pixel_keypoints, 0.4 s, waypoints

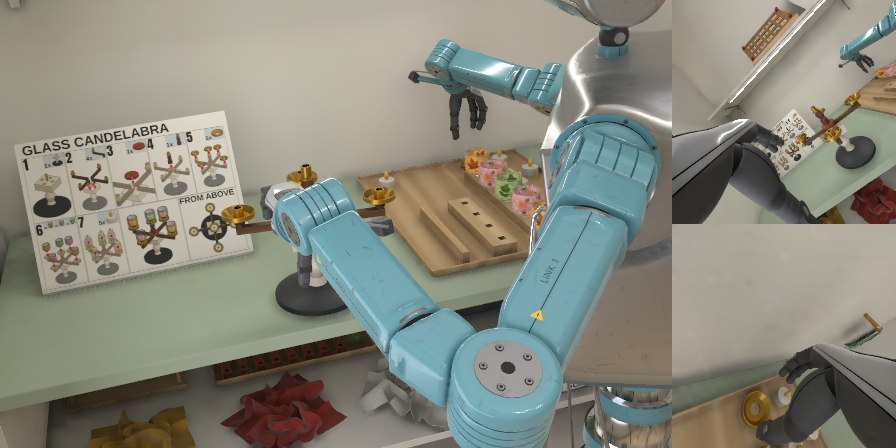R 312 -228 1909, 7 90 44, 68 -37 63, 67, tips 15 6 124, 24 88 126, 6 87 125. L -63 26 1073, -10 60 79, 36 76 -54, 96, tips 15 12 123, 21 -106 124, 4 -106 125. Base. Camera 763, -8 -90 -44

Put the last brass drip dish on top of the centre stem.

R634314513622392517646379509t500500500i500500500m500500500 L458442500 B500500500
